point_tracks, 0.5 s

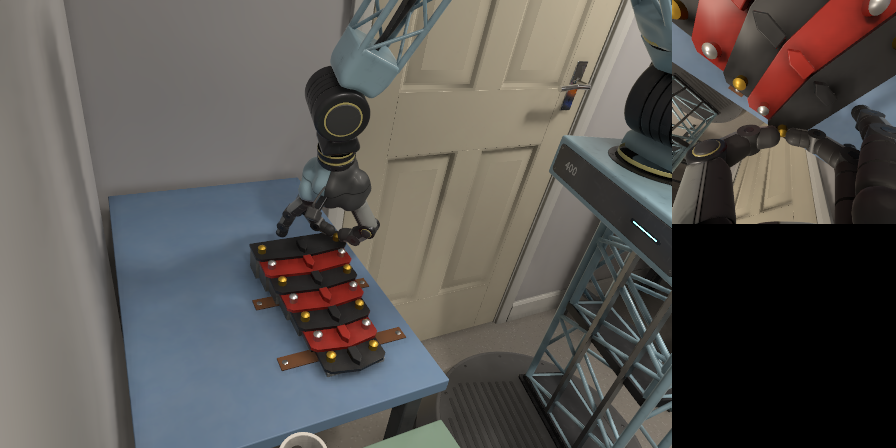R 0 20 883, -1 69 73, -90 -32 29, 6, tips 0 -17 158, 30 97 176, 0 12 160, -30 96 175. Camera 555, 11 -83 -54
0: (335.1, 185.2, 0.796)
1: (341.1, 236.0, 0.879)
2: (328.5, 231.5, 0.887)
3: (0.000, -0.017, 0.158)
4: (0.030, 0.097, 0.176)
5: (0.000, 0.012, 0.160)
6: (-0.030, 0.096, 0.175)

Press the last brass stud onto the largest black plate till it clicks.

0: (343.0, 175.0, 0.819)
1: (339.6, 234.7, 0.881)
2: (329.8, 231.3, 0.886)
3: (0.000, -0.010, 0.154)
4: (0.030, 0.095, 0.177)
5: (0.000, 0.000, 0.153)
6: (-0.030, 0.095, 0.176)
